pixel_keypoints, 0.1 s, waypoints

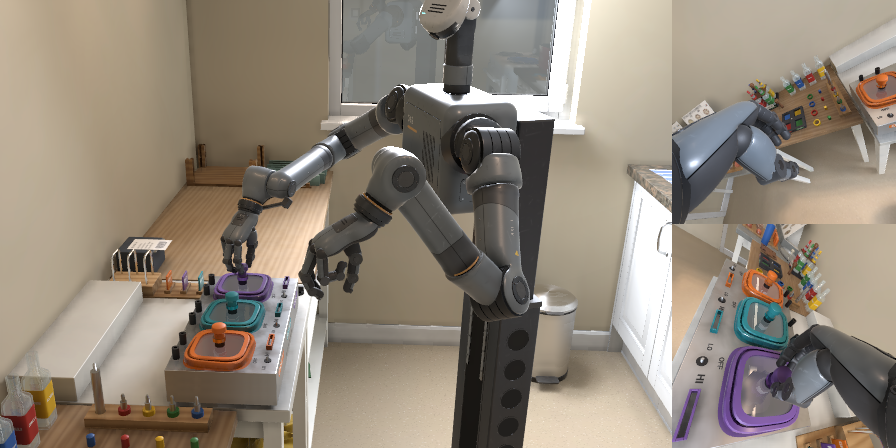R -236 106 1797, 0 93 37, -51 32 -80, 24, tips 17 26 123, 25 66 125, 6 68 125, -13 40 61. L -6 104 1184, -1 93 37, 96 -9 25, 36, tips 17 -20 124, 26 -73 124, 6 -73 124, -13 -40 67. Base. Camera 1767, 1 -93 -36

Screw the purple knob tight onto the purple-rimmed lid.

R406495500413561491401561508t500504499i499498499m500497499r500501499 L496491500513588500478595499t500500500i500500500m500499500r500500500 B500500500
